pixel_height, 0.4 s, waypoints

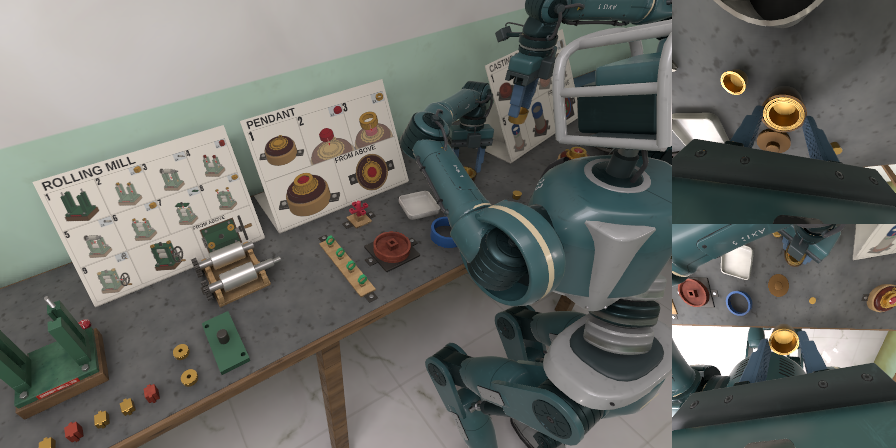R 379 441 850, 0 100 1, 72 0 70, 39. L 334 696 993, -1 98 -18, 100 1 0, 56. Base. Camera 748, -4 67 74, 100 6 0

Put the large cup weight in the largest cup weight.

R519106308500500500490 L465165058500500500507 B500500500
